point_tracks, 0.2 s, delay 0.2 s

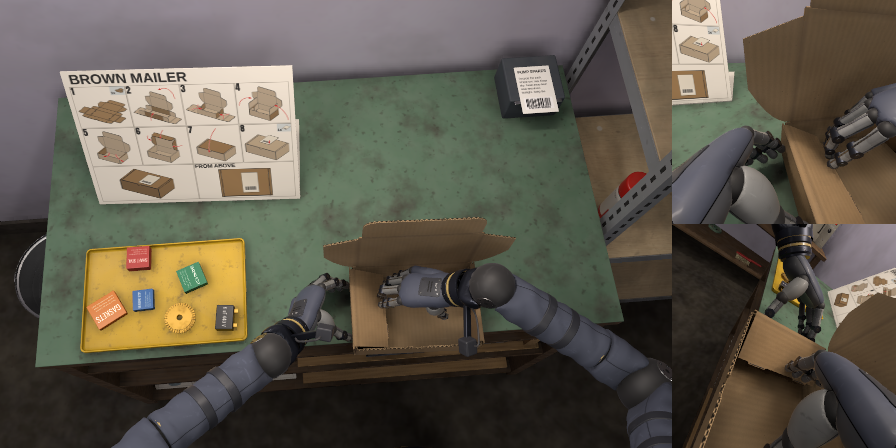R 147 160 1237, 0 36 93, -97 -21 8, 96, tips 15 -13 123, 21 106 124, 4 106 125, -13 107 122, -27 102 103. L 16 165 1239, 63 26 73, 9 91 -40, 86, tips 14 3 125, 20 -97 126, 4 -97 125, -12 -98 122, -28 -98 106. Base. Camera 1266, 0 -36 -93
0: (420.1, 291.1, 1.125)
1: (442.3, 314.2, 1.232)
2: (382.3, 300.6, 1.241)
3: (0.015, -0.013, 0.123)
4: (0.021, 0.106, 0.124)
5: (0.004, 0.106, 0.125)
6: (-0.013, 0.107, 0.122)
7: (-0.027, 0.102, 0.103)
10: (301.0, 298.9, 1.151)
11: (346.2, 336.9, 1.218)
12: (340.7, 283.3, 1.260)
13: (0.014, 0.003, 0.125)
14: (0.020, -0.097, 0.126)
15: (0.004, -0.097, 0.125)
16: (-0.012, -0.098, 0.122)
17: (-0.028, -0.098, 0.106)
base: (0.000, 0.000, 0.000)

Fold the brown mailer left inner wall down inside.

0: (403.6, 299.8, 1.150)
1: (427.0, 321.7, 1.258)
2: (368.3, 308.4, 1.267)
6: (-0.013, 0.106, 0.122)
7: (-0.028, 0.105, 0.102)
10: (301.7, 299.1, 1.151)
11: (347.0, 337.2, 1.218)
12: (341.3, 282.8, 1.260)
13: (0.015, 0.004, 0.125)
14: (0.021, -0.097, 0.125)
